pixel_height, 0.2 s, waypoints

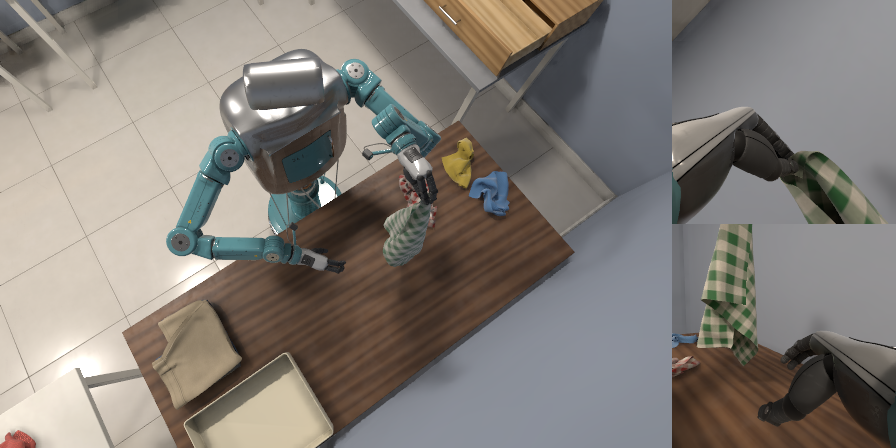R -6 1265 262, 59 77 25, 71 -34 -62, 70, tips 15 4 124, 21 89 125, 4 89 126. L 231 865 327, 38 64 -67, -31 77 56, 0, tips 14 -34 125, 17 -47 124, 5 -48 126. Base. Camera 1487, 0 96 29, 100 0 0

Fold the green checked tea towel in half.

R333256222500500500499t500501500i500500500m500500500 L425199621t503477492i502512495m500508496 B500500500
